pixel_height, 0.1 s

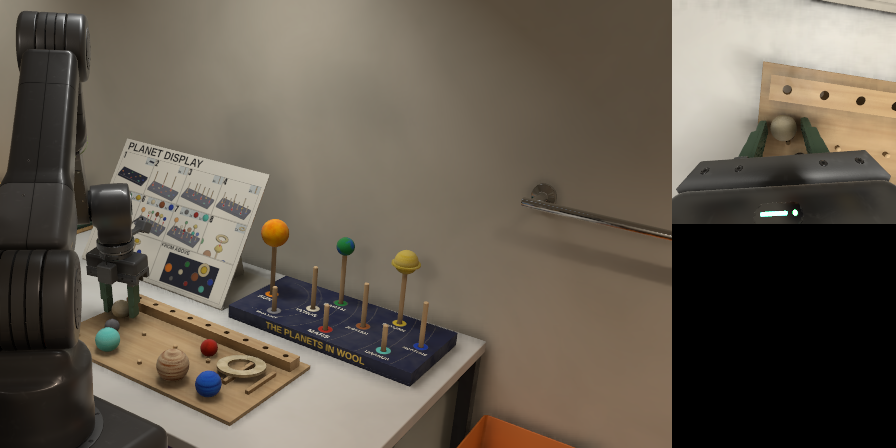R -376 705 1397, 3 100 8, 95 0 -32, 47. Base. Camera 731, 2 34 94, 100 -7 0

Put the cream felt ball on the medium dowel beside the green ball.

R120307026500500500485 B500500500
